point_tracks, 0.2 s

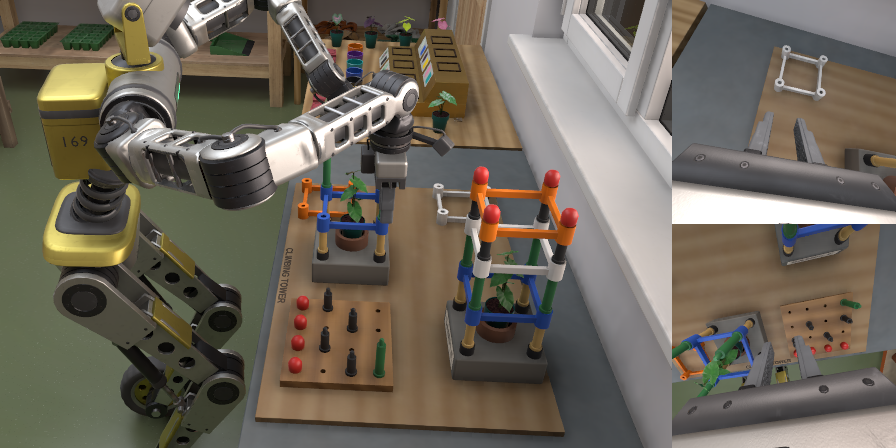R 84 -24 1143, -1 83 56, 0 56 -83, 30. L 117 -173 1527, 65 64 40, -4 56 -83, 30. Base. Camera 854, 3 -83 -56
0: (389.0, 144.9, 1.075)
1: (384.1, 200.5, 1.163)
2: (385.8, 216.8, 1.122)
10: (352.8, 107.9, 1.479)
11: (387.3, 151.2, 1.506)
12: (386.7, 140.8, 1.548)
base: (0.000, 0.000, 0.000)

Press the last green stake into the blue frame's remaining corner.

0: (388.8, 173.0, 1.047)
1: (384.4, 227.9, 1.135)
2: (384.8, 245.6, 1.094)
10: (352.8, 107.9, 1.479)
11: (387.3, 151.2, 1.507)
12: (386.7, 140.9, 1.548)
